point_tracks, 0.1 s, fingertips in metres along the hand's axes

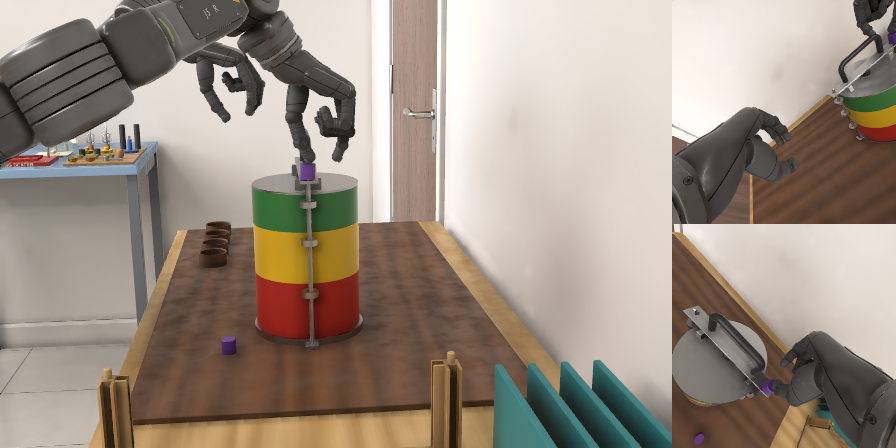R -18 -93 1129, 2 97 25, 94 -10 33, 11, tips 15 30 123, 15 68 126, 6 43 74, -10 40 66, -21 39 60. L -163 -187 1425, 28 94 21, -96 25 14, 26, tips 15 -26 124, 23 -68 125, 6 -67 125, -10 -40 67, -21 -39 59. Base. Camera 456, -2 -97 -24
0: (319.5, 58.2, 1.099)
1: (310.2, 152.4, 1.124)
2: (332.3, 150.7, 1.134)
3 thumb: (0.015, 0.030, 0.123)
4 index: (0.015, 0.068, 0.126)
5 middle: (0.006, 0.043, 0.074)
6 ring: (-0.010, 0.040, 0.066)
7 little: (-0.021, 0.039, 0.060)
10: (214.0, 37.9, 1.399)
11: (223.0, 113.2, 1.428)
12: (249.5, 105.7, 1.422)
13 thumb: (0.015, -0.026, 0.124)
14 index: (0.023, -0.068, 0.125)
15 middle: (0.006, -0.067, 0.125)
16 ring: (-0.010, -0.040, 0.067)
17 little: (-0.021, -0.039, 0.059)
base: (0.000, 0.000, 0.000)

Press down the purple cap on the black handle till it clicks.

0: (321.3, 73.0, 1.105)
1: (309.4, 166.7, 1.127)
2: (336.3, 164.6, 1.140)
3 thumb: (0.015, 0.022, 0.125)
10: (215.1, 37.7, 1.399)
11: (223.9, 113.1, 1.428)
12: (250.5, 105.6, 1.422)
14 index: (0.024, -0.067, 0.126)
17 little: (-0.021, -0.040, 0.059)
